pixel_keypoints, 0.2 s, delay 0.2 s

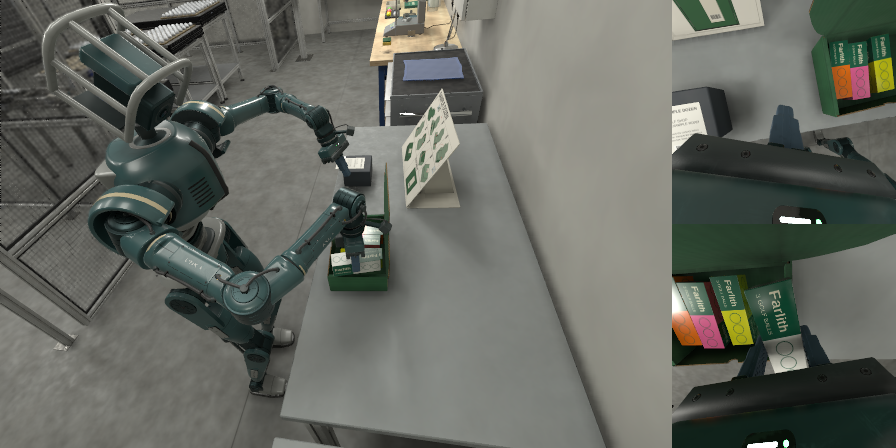R 52 100 887, 10 72 69, 8 69 -72, 44. L 36 -178 1117, 46 75 48, -48 66 -57, 0. Base. Camera 1701, -11 -71 -69

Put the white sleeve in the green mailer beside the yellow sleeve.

R517494524520528518520551527 L493377500507425497512419502 B500500500
